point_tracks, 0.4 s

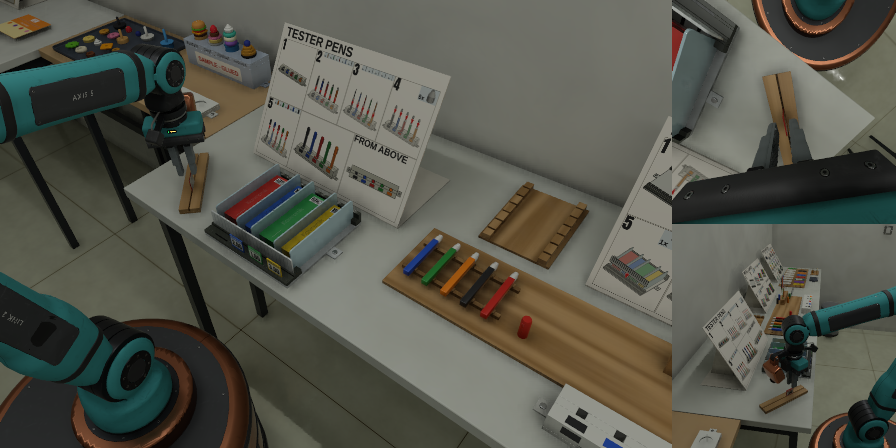R -315 -117 1126, 6 73 68, -99 13 -5, 16. Base. Camera 734, -5 -73 -68
0: (170.4, 118.0, 1.044)
1: (194.2, 166.3, 1.127)
2: (177.1, 168.4, 1.125)
base: (0.000, 0.000, 0.000)

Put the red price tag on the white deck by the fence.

0: (169.4, 117.5, 1.051)
1: (192.9, 165.5, 1.134)
2: (175.9, 167.1, 1.133)
